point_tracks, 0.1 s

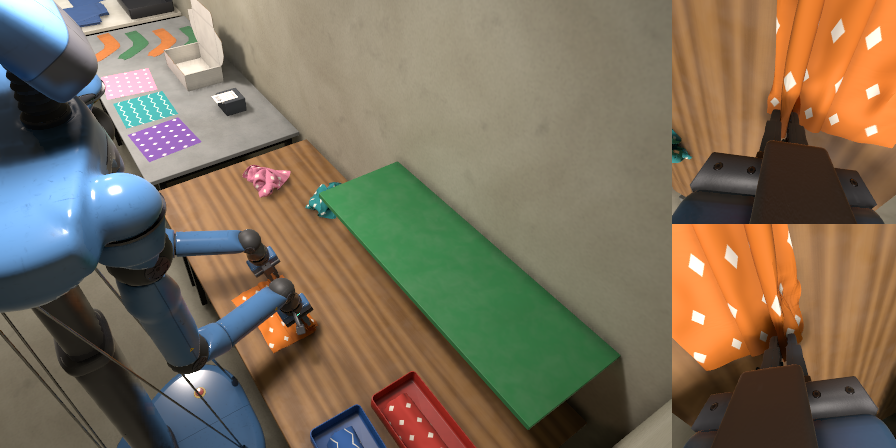R -102 315 1507, 23 56 79, 82 -55 16, 12. L -218 179 1637, 23 56 80, -82 55 -15, 13. Base. Camera 1348, 2 -70 -72
0: (291.7, 305.7, 1.411)
1: (298.8, 324.6, 1.504)
2: (307.1, 318.9, 1.509)
10: (259.8, 257.1, 1.541)
11: (268.2, 277.2, 1.634)
12: (276.0, 271.9, 1.639)
base: (0.000, 0.000, 0.000)

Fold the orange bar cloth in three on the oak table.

0: (292.6, 307.3, 1.420)
1: (296.4, 327.9, 1.509)
2: (304.4, 322.9, 1.516)
10: (261.1, 258.6, 1.549)
11: (266.2, 280.1, 1.639)
12: (273.7, 275.7, 1.646)
